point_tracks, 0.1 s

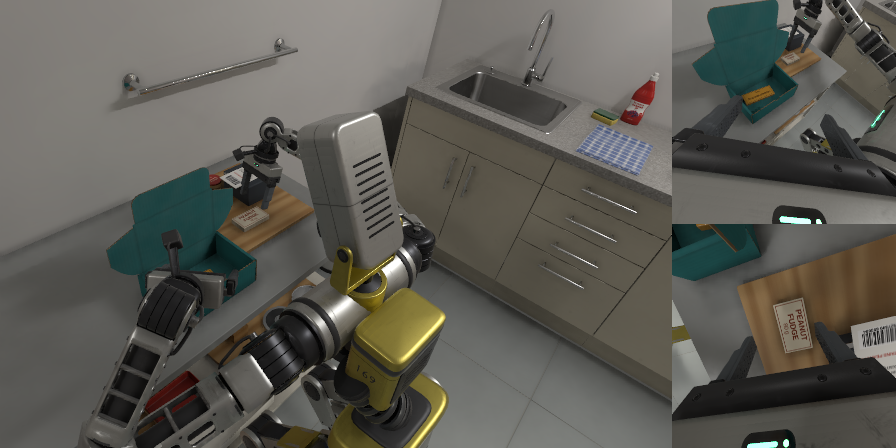R -237 -77 1321, -30 85 43, -74 -49 46, 82. L -244 89 817, -8 -13 99, 99 9 10, 110. Base. Camera 1676, 13 -77 -63
0: (263.2, 158.8, 1.270)
1: (265.1, 204.9, 1.297)
2: (242.1, 188.4, 1.345)
10: (182.7, 291.1, 0.698)
11: (235.8, 275.7, 0.823)
12: (162.0, 269.6, 0.811)
base: (0.000, 0.000, 0.000)

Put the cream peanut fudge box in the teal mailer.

0: (260.8, 156.8, 1.285)
1: (263.4, 202.1, 1.315)
2: (240.3, 186.0, 1.361)
10: (182.6, 291.2, 0.698)
11: (235.8, 275.7, 0.823)
12: (162.0, 269.6, 0.811)
